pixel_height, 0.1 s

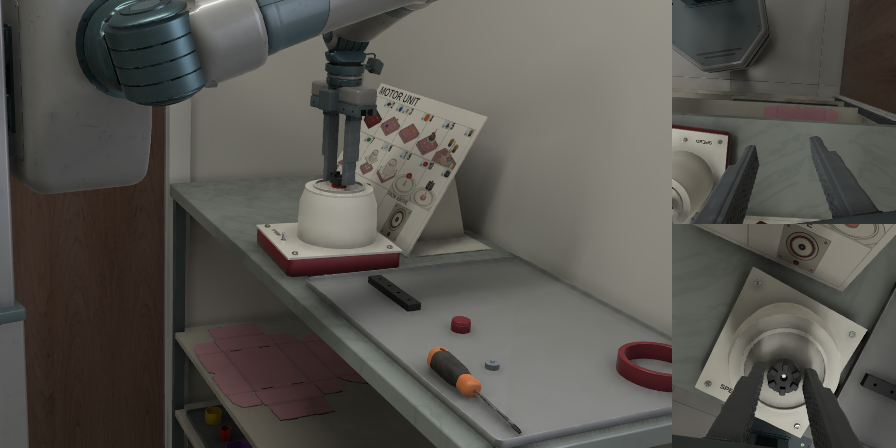R 27 399 1662, 0 100 0, 65 0 -76, 41. L -243 257 1803, 1 100 0, -60 1 80, 56. Base. Camera 554, 2 28 96, 100 -5 0

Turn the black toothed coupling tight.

R338175155500424501500 L201078297500500500500 B500500500
